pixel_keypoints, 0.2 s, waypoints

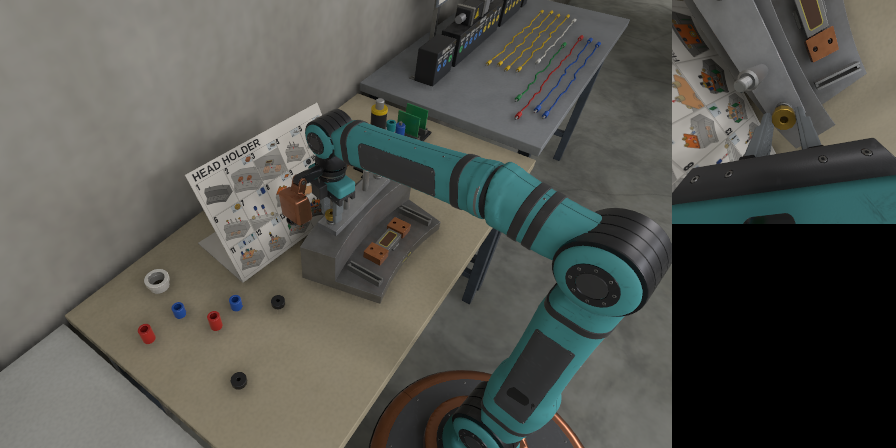R -11 -27 1116, 0 70 72, 65 55 -53, 31. Base. Camera 949, 1 -70 -72

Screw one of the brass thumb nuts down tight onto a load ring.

R494424500498473501493490500 B500501500
